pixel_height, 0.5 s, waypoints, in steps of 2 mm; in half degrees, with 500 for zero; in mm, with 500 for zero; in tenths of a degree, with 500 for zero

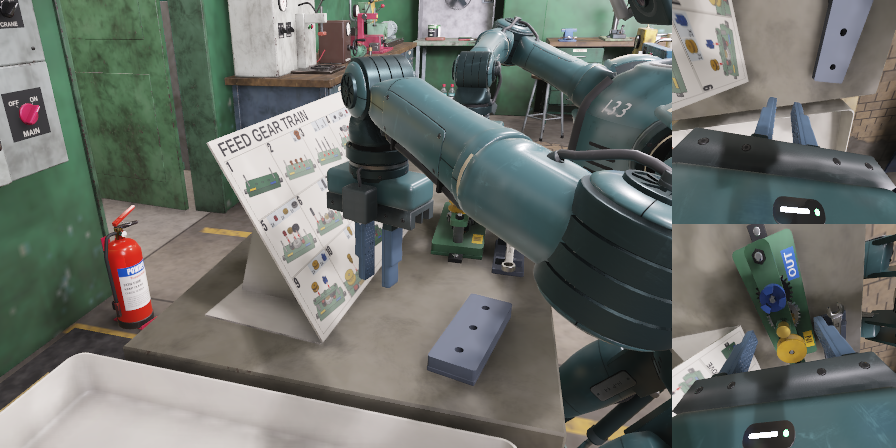R 234 318 921, 0 100 0, 92 0 -38, 80. L 43 287 535, 1 100 0, 78 -1 -63, 22. Base. Camera 1274, -1 39 92, 100 2 0

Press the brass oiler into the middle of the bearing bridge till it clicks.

R464153513 L377270494 B500500500
